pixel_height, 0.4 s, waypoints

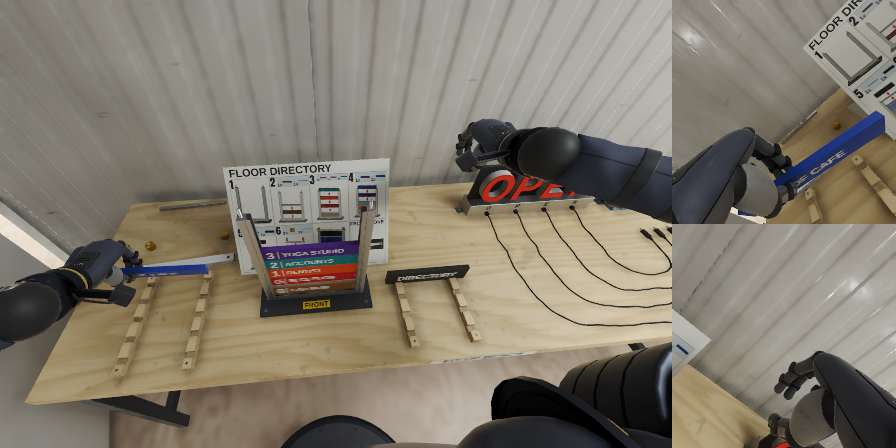R 284 367 507, 6 90 43, -10 -42 90, 24, tips 15 27 124, 24 66 125, 6 67 125, -10 40 66, -21 39 60. L -421 501 306, -13 95 28, 8 29 -95, 6, tips 15 -36 124, 23 -57 126, 5 -57 125, -10 -34 65, -21 -41 52. Base. Head -17 49. Camera 699, 0 76 66, 100 0 0

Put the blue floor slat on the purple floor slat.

R466158331500500500501t500500500m500500500r500500500l500500500 L138213326516501499494t505466483i497516493m500516491r500500500l500500500 B500500500
